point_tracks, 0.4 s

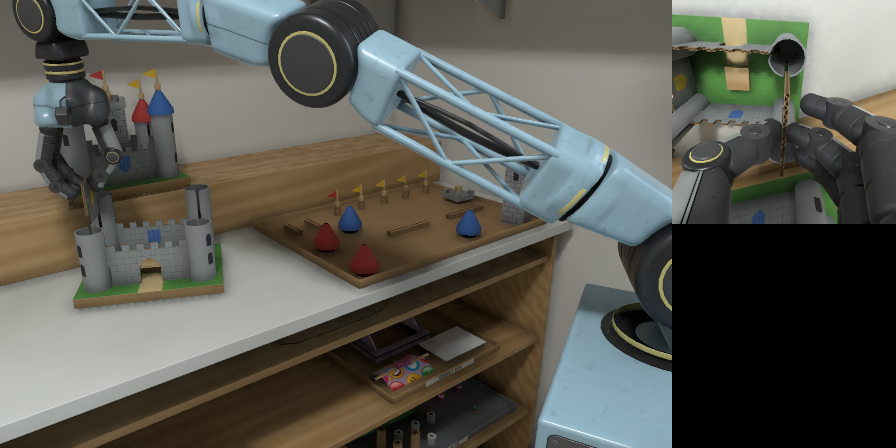R -434 -76 984, 0 90 43, -98 10 -19, 0, tips 0 -13 176, 30 24 178, 0 11 175, -30 23 178. Camera 455, -2 -94 -34
0: (72.9, 111.8, 0.932)
1: (93.1, 179.1, 0.986)
2: (80.9, 180.0, 0.982)
3: (0.000, -0.013, 0.176)
4: (0.030, 0.024, 0.178)
5: (0.000, 0.011, 0.175)
6: (-0.030, 0.023, 0.178)

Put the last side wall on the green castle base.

0: (77.7, 138.2, 0.947)
1: (97.2, 203.1, 1.001)
2: (85.2, 204.1, 0.997)
3: (0.000, -0.008, 0.175)
5: (0.000, 0.006, 0.173)
6: (-0.030, 0.022, 0.178)
